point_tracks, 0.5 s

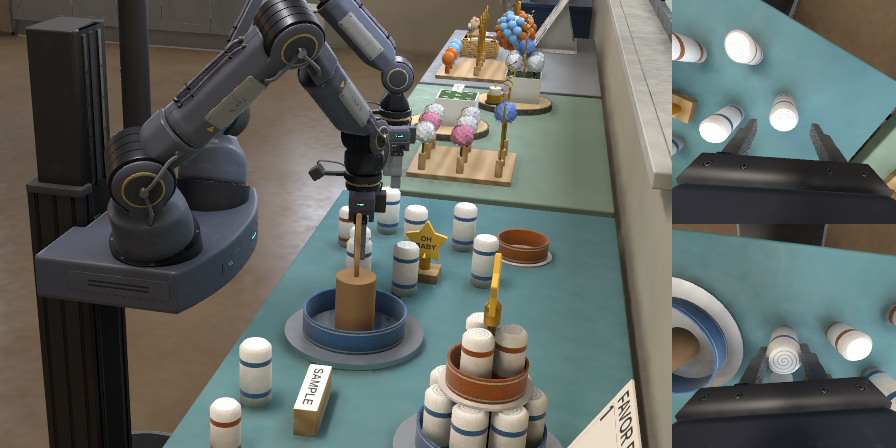R 45 44 1816, -3 93 36, 4 -36 93, 46. L 121 -103 2079, -3 93 36, -13 -36 92, 76. Base. Camera 781, 3 -93 -36
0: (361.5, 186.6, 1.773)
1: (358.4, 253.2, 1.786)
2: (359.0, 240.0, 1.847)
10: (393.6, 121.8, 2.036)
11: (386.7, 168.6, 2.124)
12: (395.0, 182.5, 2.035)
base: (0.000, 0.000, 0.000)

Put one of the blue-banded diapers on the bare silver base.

0: (360.8, 171.2, 1.752)
1: (357.3, 238.0, 1.768)
2: (358.7, 226.3, 1.823)
10: (393.7, 121.8, 2.036)
11: (386.8, 168.6, 2.124)
12: (395.0, 182.5, 2.035)
